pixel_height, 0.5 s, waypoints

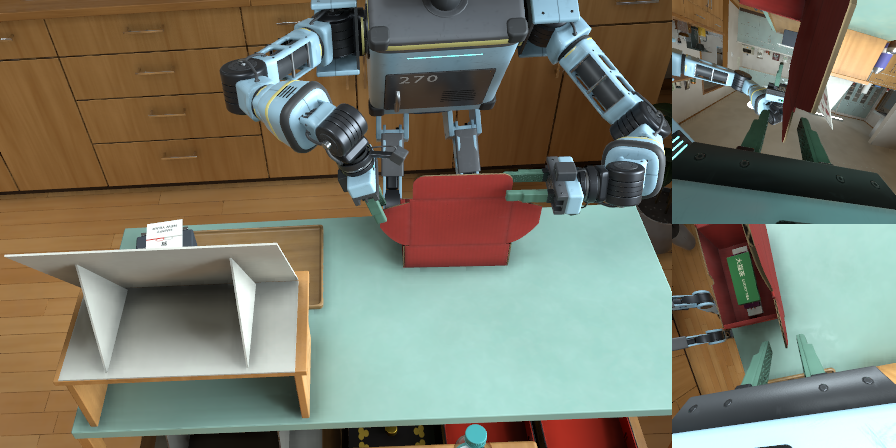R 25 1006 1011, 31 95 -1, -1 0 -100, 36. L 272 957 1007, -100 -1 2, -2 1 -100, 40. Base. Camera 1184, -4 72 70, 100 6 0

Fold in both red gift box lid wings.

R384209175500500500464 L508185227500500500460 B500500500
